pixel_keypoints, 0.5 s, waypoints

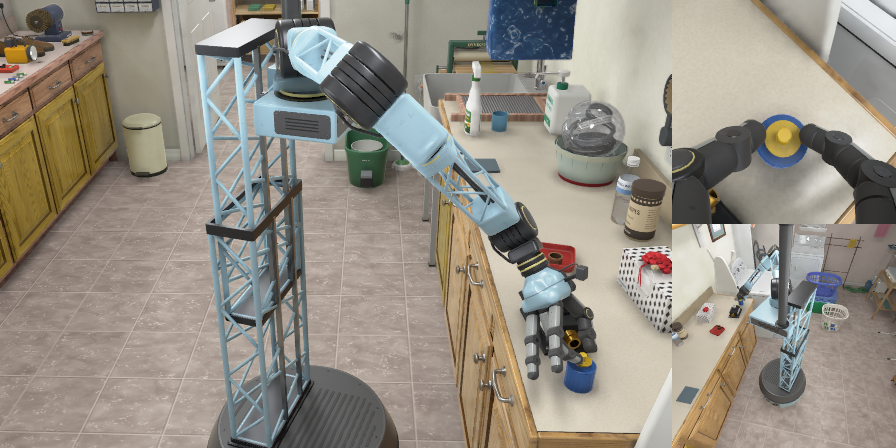R 489 249 1381, 47 87 -12, -72 30 -63, 29, tips 0 -28 176, 30 124 157, 0 24 178, -30 125 157. Base. Camera 962, -2 -88 -47

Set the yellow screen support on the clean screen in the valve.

R712605500746678496738688504t500509500i500500500m500490500r500500500 B500500500
